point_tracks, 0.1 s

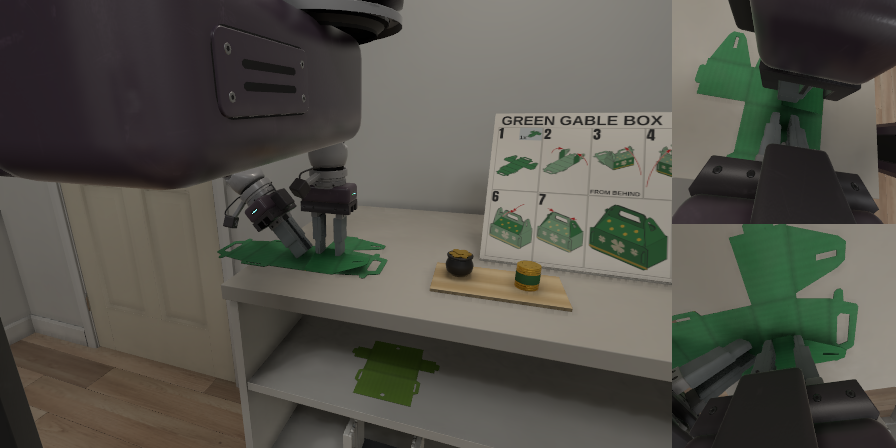R -11 44 725, 2 95 30, 93 9 -35, 29. L -68 47 748, 62 78 1, -35 29 -89, 14. Base. Camera 290, -2 -95 -30
0: (327.7, 184.4, 0.689)
1: (317.5, 244.4, 0.733)
2: (341.1, 247.3, 0.716)
10: (263.0, 199.2, 0.747)
11: (296.8, 249.6, 0.733)
12: (304.2, 243.9, 0.763)
base: (0.000, 0.000, 0.000)

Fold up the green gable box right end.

0: (327.7, 185.4, 0.689)
1: (318.9, 245.6, 0.732)
2: (339.6, 248.1, 0.717)
10: (263.1, 200.5, 0.748)
11: (296.6, 251.1, 0.733)
12: (304.0, 245.3, 0.763)
